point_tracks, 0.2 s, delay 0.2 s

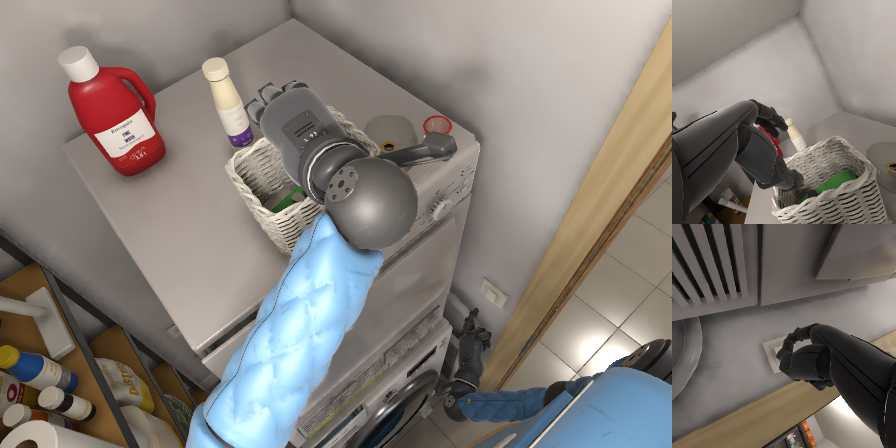R 410 301 1267, 73 -31 61, -26 -95 -18, 0, tips 35 77 94, 30 110 120, 6 40 65, -13 38 60. L -35 -104 549, -8 3 100, 58 81 2, 68, tips 17 -4 124, 27 -89 124, 6 -89 124, -16 -89 121. Camera 2294, -10 -56 -82
0: (459.0, 353.0, 1.193)
1: (484.1, 335.3, 1.268)
2: (482.6, 328.7, 1.265)
3: (0.035, 0.077, 0.094)
4: (0.030, 0.110, 0.120)
5: (0.006, 0.040, 0.065)
6: (-0.013, 0.038, 0.060)
10: (307.6, 107.6, 0.430)
11: (327.0, 165.9, 0.550)
12: (284.1, 105.9, 0.548)
13: (0.017, -0.004, 0.124)
14: (0.027, -0.089, 0.124)
15: (0.006, -0.089, 0.124)
16: (-0.016, -0.089, 0.121)

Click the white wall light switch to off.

0: (467.7, 344.5, 1.211)
1: (493.3, 327.2, 1.283)
2: (491.7, 320.7, 1.279)
3: (0.036, 0.077, 0.095)
6: (-0.013, 0.037, 0.060)
10: (307.9, 107.7, 0.430)
11: (327.2, 165.9, 0.550)
12: (284.4, 105.9, 0.548)
15: (0.006, -0.090, 0.124)
